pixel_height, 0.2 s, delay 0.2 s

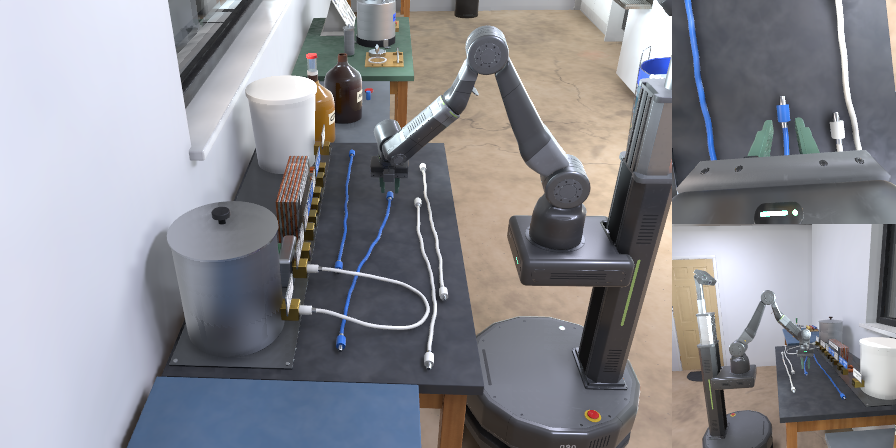R 139 970 1768, 5 94 34, 99 -1 -12, 31. Base. Camera 1020, -2 53 85, 100 3 0

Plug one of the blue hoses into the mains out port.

R389190040 B500500500
